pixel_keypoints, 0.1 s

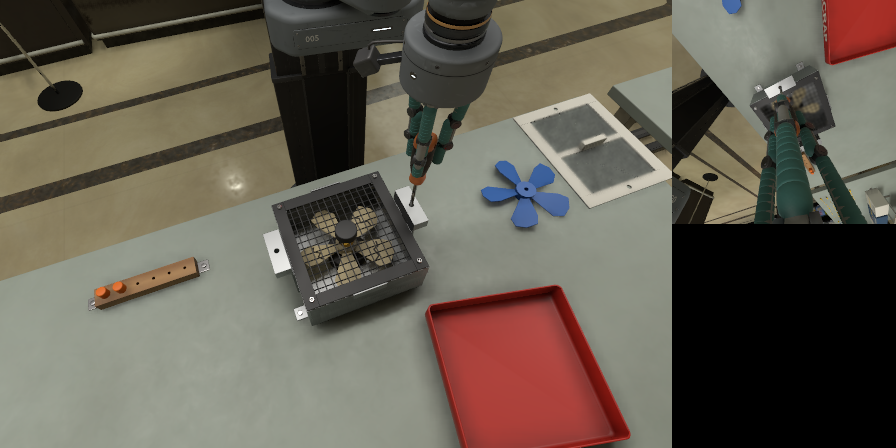R 129 -99 564, 4 51 86, 59 69 -43, 31. Base. Camera 687, -4 -50 -86

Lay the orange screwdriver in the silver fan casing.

R598322539574400528592425536
